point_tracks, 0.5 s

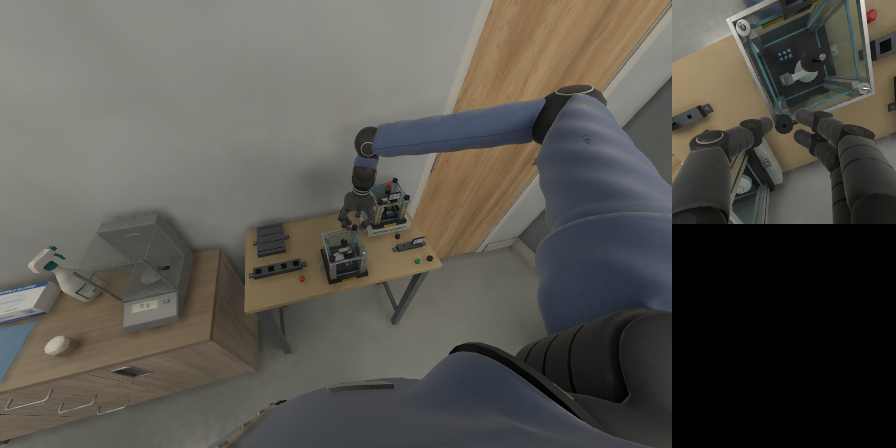R 78 5 919, -5 65 76, -98 -18 9, 28, tips 0 -26 176, 15 24 178, -15 25 178. Base. Head -14 48. Camera 858, 0 -67 -75
0: (357.9, 203.0, 0.828)
1: (359.9, 225.3, 0.917)
2: (348.3, 223.2, 0.921)
3: (0.000, -0.026, 0.176)
4: (0.015, 0.024, 0.178)
5: (-0.015, 0.025, 0.178)
base: (0.000, 0.000, 0.000)
head: (-0.250, 0.838)

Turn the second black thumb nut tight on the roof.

0: (357.2, 201.7, 0.834)
1: (358.0, 221.3, 0.933)
2: (349.9, 227.1, 0.908)
head: (-0.249, 0.838)
